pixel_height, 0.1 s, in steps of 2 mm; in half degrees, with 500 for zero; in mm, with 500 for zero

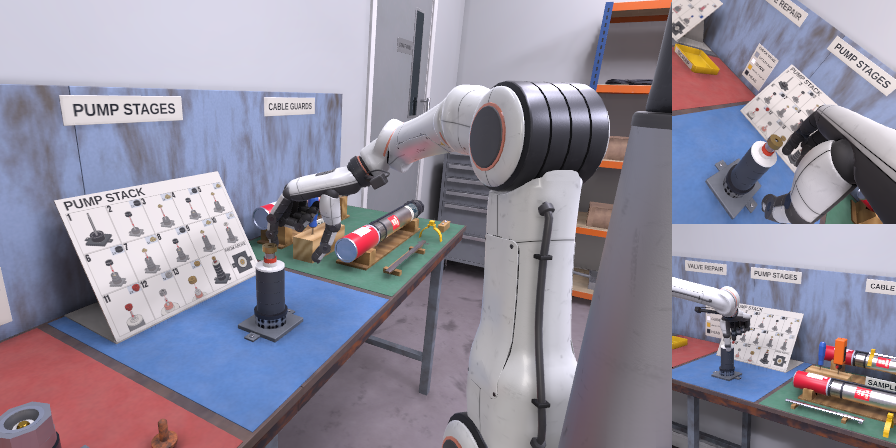R -74 306 824, -26 97 4, -95 -26 14, 47, tips 21 19 176, 21 113 178, 9 62 105, -14 57 94, -30 56 84. Camera 1281, 1 30 96, 100 -3 0

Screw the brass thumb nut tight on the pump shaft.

R282247488501500500501t500500500i500501500m500500500r500500500l500500500
